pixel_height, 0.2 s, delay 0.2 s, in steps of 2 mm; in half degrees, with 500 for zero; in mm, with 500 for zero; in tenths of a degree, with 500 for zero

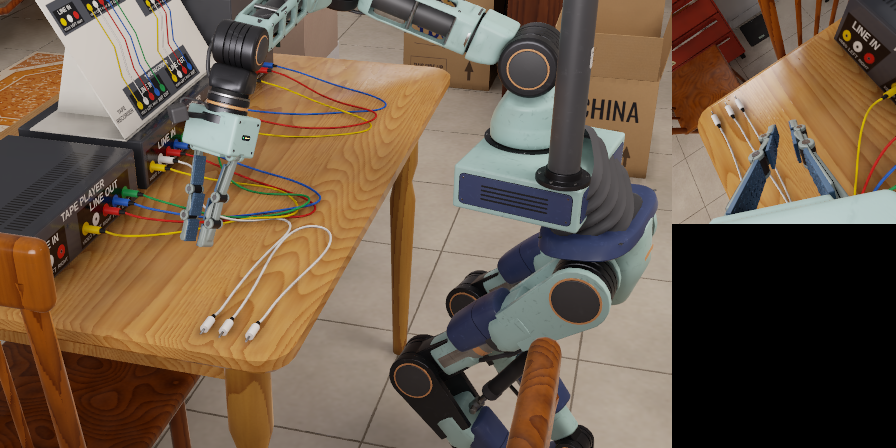R -214 725 1344, -25 91 -34, -81 0 59, 21. Base. Camera 1571, -1 47 88, 100 1 0

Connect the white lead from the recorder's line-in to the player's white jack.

R203271417500465500500 B500500500
